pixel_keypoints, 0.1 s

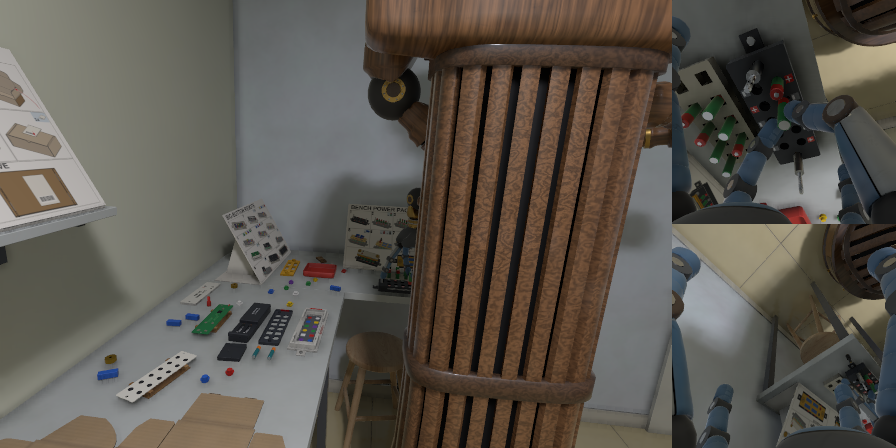R 740 12 1259, -4 97 22, -100 -6 8, 195, tips 0 -110 179, 109 0 179, 0 109 179, -109 0 179. L 285 184 1365, -4 97 22, 31 22 -92, 9, tips 0 14 178, 117 0 176, 0 -15 178, -116 0 177. Base. Camera 553, 4 -97 -23

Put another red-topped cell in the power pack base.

R716453500r500500500 L577528500575574504573571497t500489494i498500501m500515491r500500500 B500500500
